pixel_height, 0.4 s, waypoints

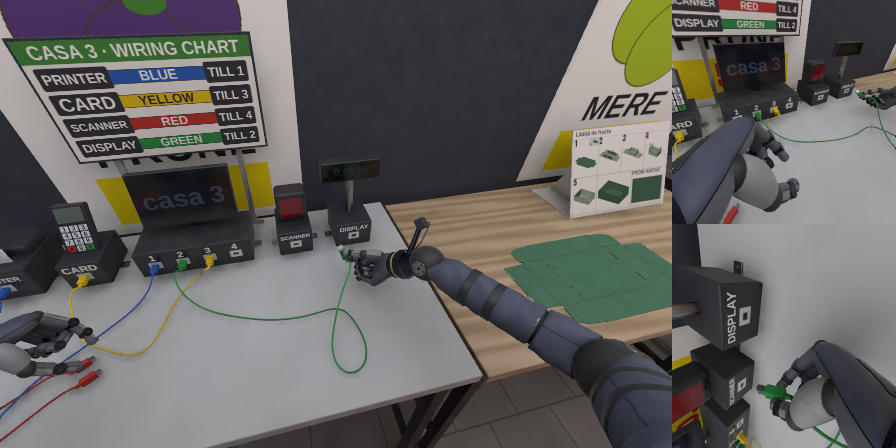R 29 550 530, -94 5 33, 18 91 37, 3, tips 15 33 124, 16 58 126, 6 45 63, -10 42 57, -22 41 52. L -407 454 227, 64 76 11, 4 11 -99, 13, tips 14 -27 124, 15 -67 125, 7 -44 74, -10 -40 66, -21 -39 59. Base. Head -12 40. Camera 631, 0 64 77, 100 0 0

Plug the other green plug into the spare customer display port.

R358248063463513517497t501507498i501493498m500500500r500500500l501499501 L080351178500500500501t500500500i500500500m499500500r500500500l500500500 B500500500
